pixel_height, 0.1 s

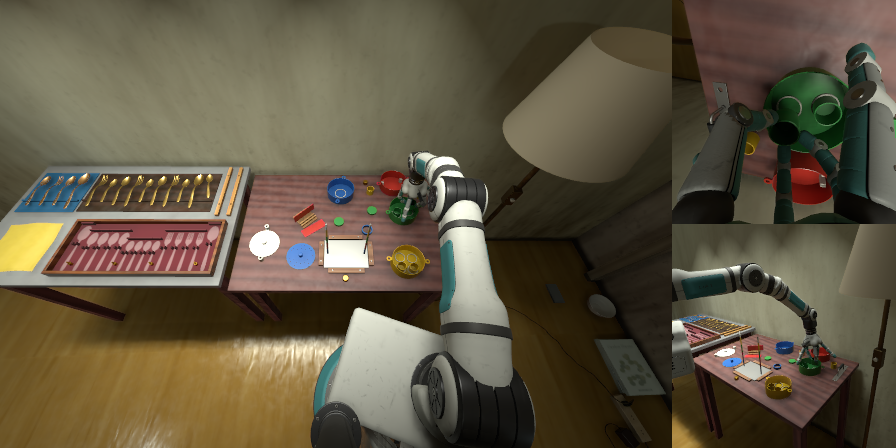R 340 885 684, 15 99 3, -68 8 73, 35, tips 0 -25 147, 99 -32 140, 15 21 147, -15 21 146, -105 -34 136. Base. Camera 968, 0 84 54, 100 0 0

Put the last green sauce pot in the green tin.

R410204061499500502485t500505498i501500500m497495498r502497499l500501501 B500500500
